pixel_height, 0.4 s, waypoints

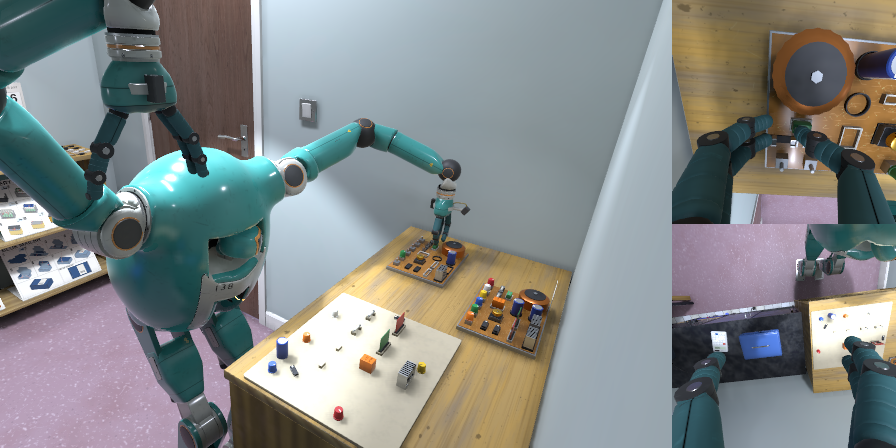R -243 177 541, 0 100 0, 61 0 79, 126, tips 0 -75 146, 12 74 147, -12 74 147. L 375 577 1248, 0 100 -1, -52 -1 -85, 23, tips 0 20 144, 12 -20 147, -12 -20 147. Base. Camera 624, 2 40 92, 100 -5 0

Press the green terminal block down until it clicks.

R152174448500500500500 L438232076501500500505t500503502i500500500m500500500
